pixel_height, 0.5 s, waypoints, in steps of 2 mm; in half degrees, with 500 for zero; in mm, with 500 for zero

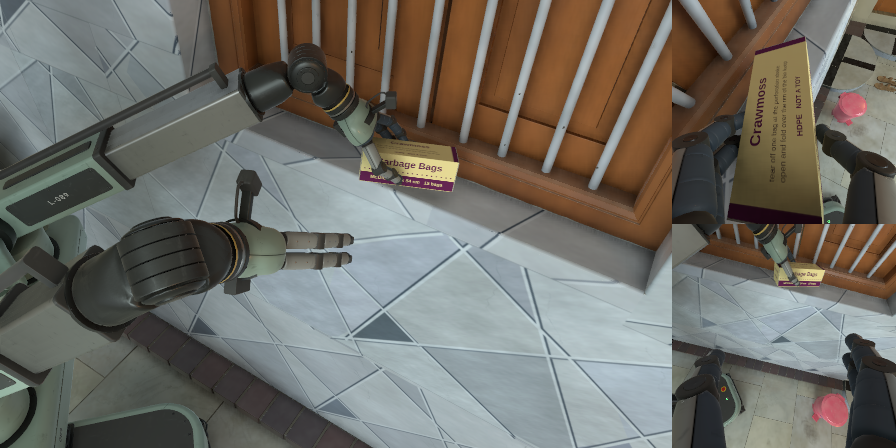R -55 509 460, 34 65 68, 94 -17 -31, 126, tips 0 -76 145, 12 74 147, -12 74 147. L 119 638 779, 65 76 0, -13 11 -99, 64, tips 0 42 145, 12 -42 146, -12 -36 146. Camera 1947, 1 72 69, 100 -1 0

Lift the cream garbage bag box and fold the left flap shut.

R286241719t500500500i500500500m500500500 L407162639520540489485t500484498i500512499m500512498
